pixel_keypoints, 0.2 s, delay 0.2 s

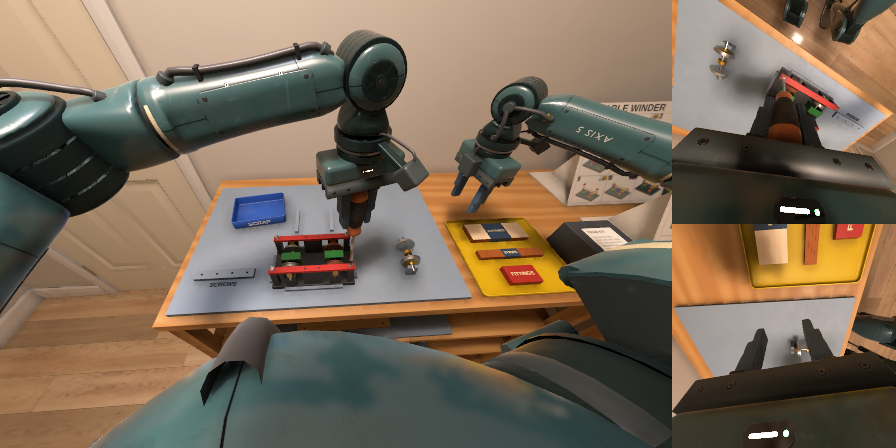R 297 -58 517, 0 68 73, 23 71 -67, 50. L 32 -11 379, 0 69 73, -93 26 -25, 29. Base. Head -18 47. Camera 497, 0 -68 -73

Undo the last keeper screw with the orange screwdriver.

R653390500 L524396510512489530524493486 B500500500 E501500
